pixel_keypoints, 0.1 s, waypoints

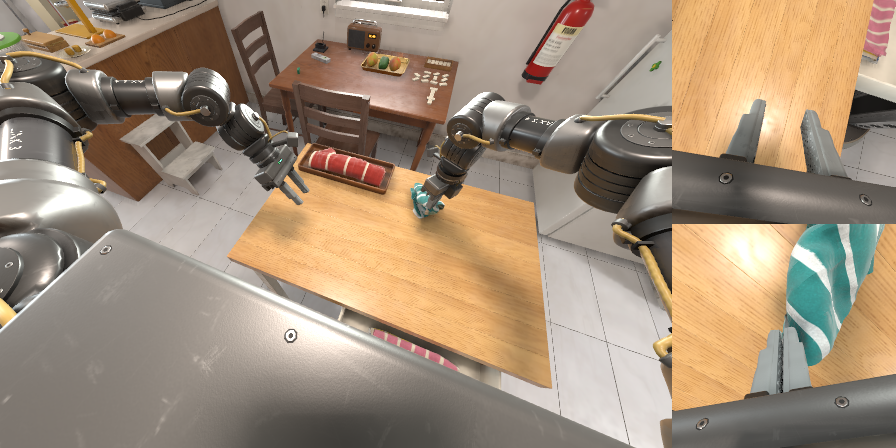R 294 -62 690, 1 54 84, 86 -44 27, 2. L -94 -80 606, 53 62 58, -30 78 -55, 34. Base. Camera 1521, 0 -54 -84

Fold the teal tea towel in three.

R619395395597447413601445408 L433404501 B500500500
